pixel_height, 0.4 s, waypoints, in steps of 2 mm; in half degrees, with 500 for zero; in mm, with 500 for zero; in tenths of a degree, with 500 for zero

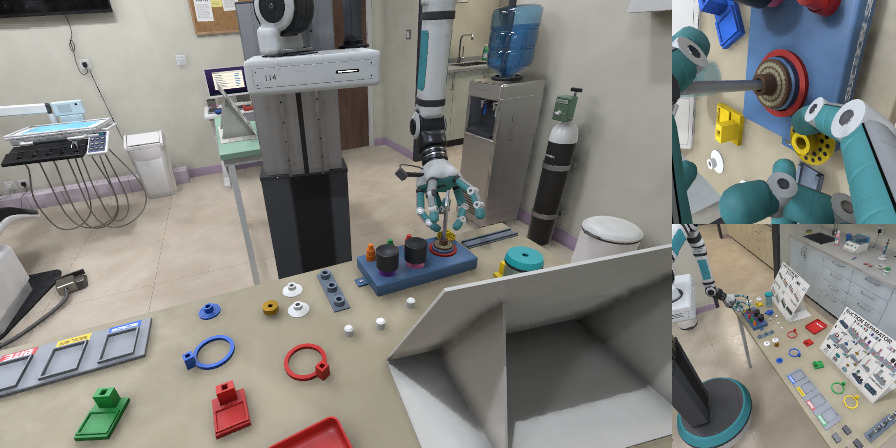R 224 395 686, 5 71 -71, 54 57 61, 69, tips 0 -84 147, 22 -7 147, -13 -17 93, -13 18 147, -75 -24 147. Base. Camera 1319, -3 48 88, 100 7 0

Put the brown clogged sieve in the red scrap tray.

R445222470500500500501t500500500i500500500m500500501r500500500l500500500
